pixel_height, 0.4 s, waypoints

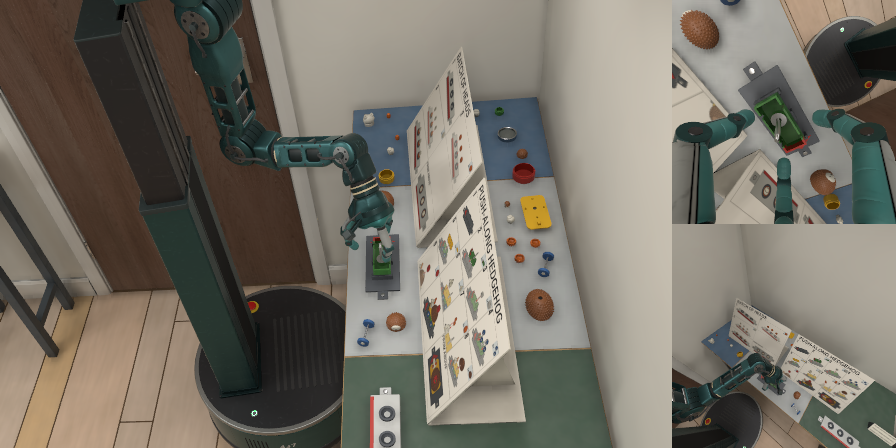R -76 1330 1153, 1 100 0, -46 0 89, 77, tips 0 -47 152, 40 23 153, -40 23 152. Base. Camera 1417, -9 73 67, 99 12 0

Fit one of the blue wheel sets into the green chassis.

R376243107491515484504t500499500i502501500m498501500 B500500500
